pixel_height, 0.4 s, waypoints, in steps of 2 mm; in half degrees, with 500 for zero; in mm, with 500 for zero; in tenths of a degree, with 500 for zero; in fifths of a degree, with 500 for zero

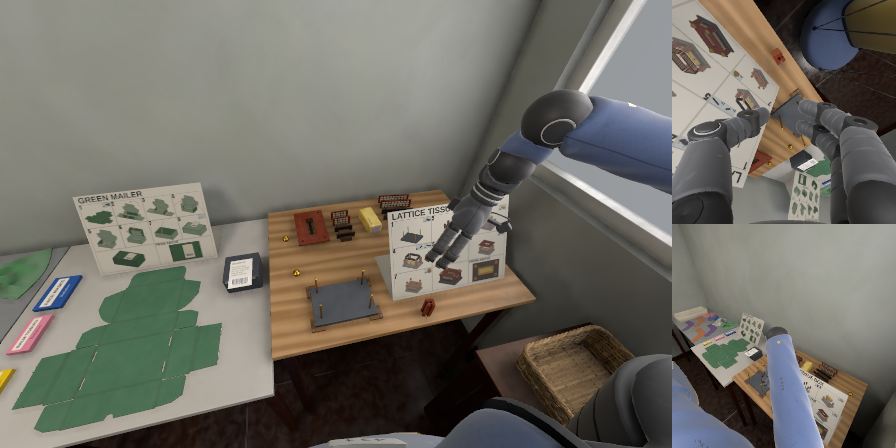R 264 505 422, -29 96 -5, -50 -19 -85, 36, tips 0 -30 177, 15 28 178, -15 28 178. Base. Head -13 43. Camera 1596, 0 69 72, 100 1 0

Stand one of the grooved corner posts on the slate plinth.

R440264535505482484501t500499500i500500500m500500500
